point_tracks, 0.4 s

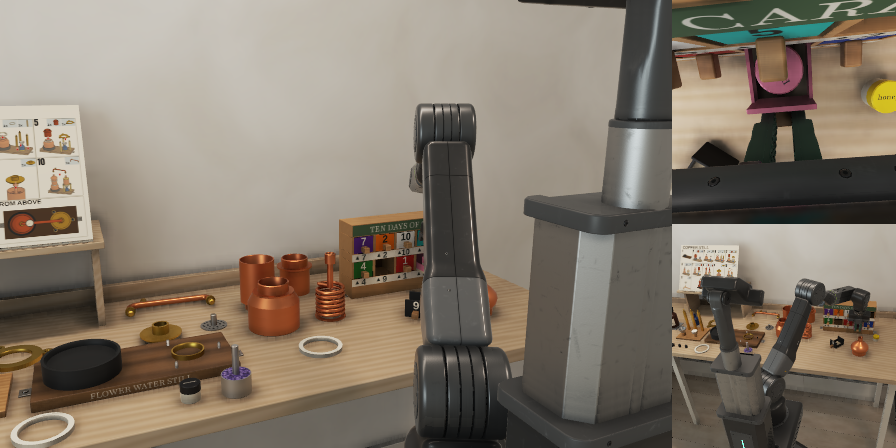R 250 108 1444, -8 91 40, 91 -9 39, 13. Base. Camera 506, 0 -97 -23
0: (444.9, 222.4, 1.395)
1: (431.5, 268.0, 1.437)
2: (442.8, 266.3, 1.450)
base: (0.000, 0.000, 0.000)

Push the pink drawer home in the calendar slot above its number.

0: (439.2, 220.4, 1.416)
1: (424.3, 265.5, 1.457)
2: (439.0, 263.4, 1.474)
